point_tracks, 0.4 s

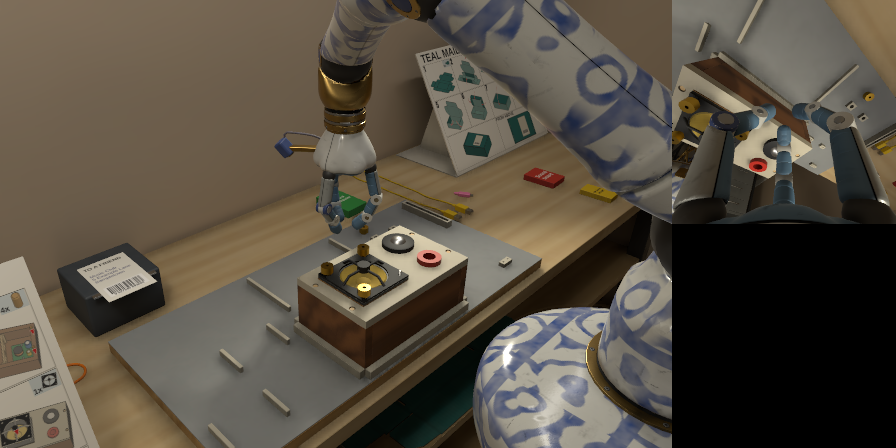R 13 -7 909, 0 88 48, 59 -39 71, 23, tips 0 -20 147, 17 10 147, -17 10 147. Base. Camera 584, 0 -87 -49
0: (343.7, 145.6, 0.852)
1: (334.9, 223.7, 0.894)
2: (351.2, 213.2, 0.924)
3: (0.000, -0.020, 0.147)
4: (0.017, 0.010, 0.147)
5: (-0.017, 0.010, 0.147)
base: (0.000, 0.000, 0.000)

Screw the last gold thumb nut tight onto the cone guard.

0: (350.5, 148.6, 0.903)
1: (348.9, 223.4, 0.942)
2: (350.2, 210.8, 0.980)
